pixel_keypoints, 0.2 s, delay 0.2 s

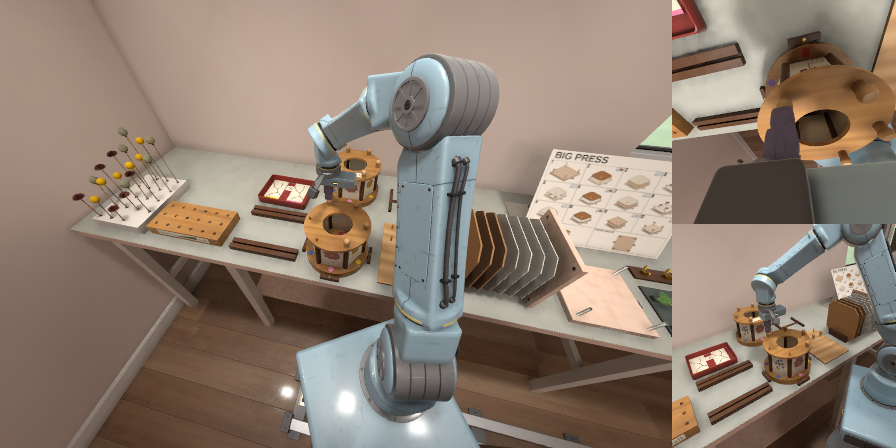R -21 -87 716, 0 65 76, 98 17 -14, 0. Base. Head -18 49. Camera 1459, 0 -66 -75

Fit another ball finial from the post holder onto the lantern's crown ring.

R491414520489462517495463517 B500500500
